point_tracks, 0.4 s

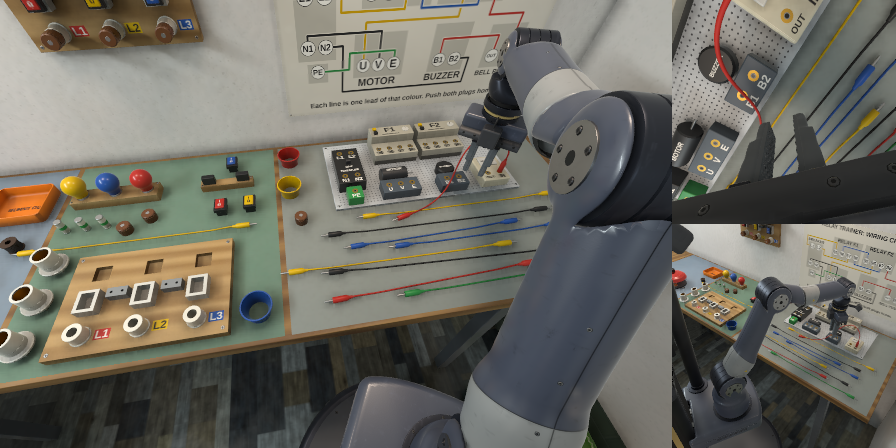R 294 -121 647, -1 63 78, 86 41 -32, 21. Base. Head 20 52. Camera 545, 0 -61 -79
0: (498.4, 114.7, 0.554)
1: (464.6, 162.6, 0.654)
2: (484.1, 169.4, 0.641)
base: (0.000, 0.000, 0.000)
head: (0.347, 0.908)

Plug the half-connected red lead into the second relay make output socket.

0: (483.7, 119.0, 0.578)
1: (442.6, 167.9, 0.660)
2: (465.1, 180.2, 0.637)
